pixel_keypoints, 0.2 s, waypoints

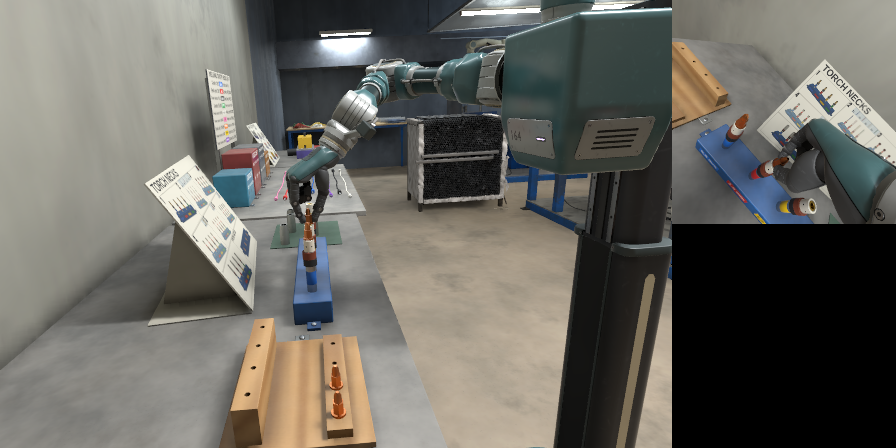R -55 -16 815, 1 96 27, -94 10 -32, 1, tips 15 36 124, 16 59 125, 7 45 65, -10 42 57, -22 41 52. Base. Camera 1180, -5 -96 -29

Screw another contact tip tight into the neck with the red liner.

R470398497476488495468488505t501506499i501494498m500499500r499501500l501500501 B500500500
